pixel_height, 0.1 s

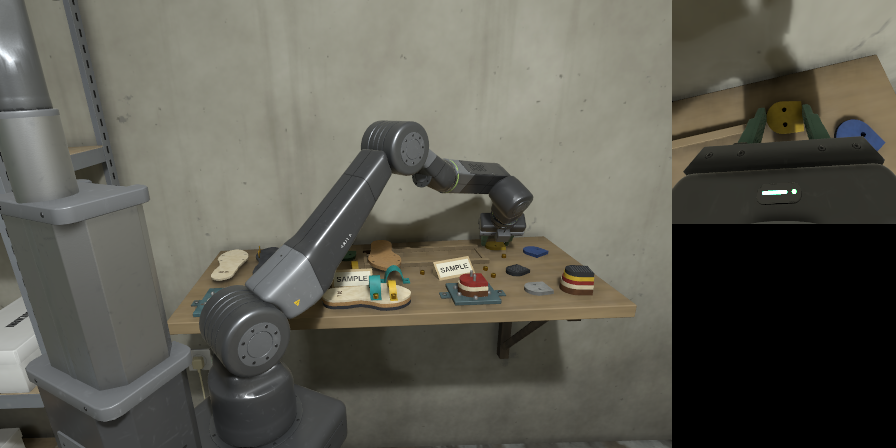R 434 442 1089, 11 76 64, 99 0 -17, 52. Base. Camera 461, -2 32 95, 100 6 0

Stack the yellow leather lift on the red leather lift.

R494236035500499500490 B500500500
